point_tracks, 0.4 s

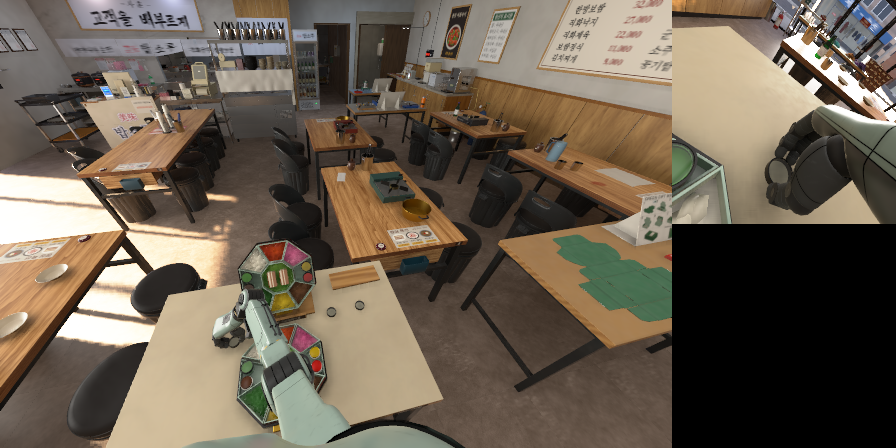R -410 466 894, 0 77 64, -98 12 -15, 37, tips 20 28 149, 31 84 150, 8 85 150, -13 51 68. Base. Head 38 40. Camera 1763, 0 -77 -64
0: (222.7, 325.5, 0.817)
1: (239.8, 338.2, 0.898)
2: (224.9, 341.1, 0.890)
3: (0.020, 0.028, 0.149)
4: (0.031, 0.084, 0.150)
5: (0.008, 0.085, 0.150)
6: (-0.013, 0.051, 0.068)
base: (0.000, 0.000, 0.000)
head: (0.662, 0.698)

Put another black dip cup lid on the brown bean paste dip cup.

0: (218.3, 319.1, 0.785)
1: (234.5, 333.3, 0.865)
2: (223.1, 335.4, 0.859)
3: (0.020, 0.035, 0.148)
4: (0.031, 0.080, 0.149)
5: (0.008, 0.082, 0.149)
6: (-0.013, 0.051, 0.067)
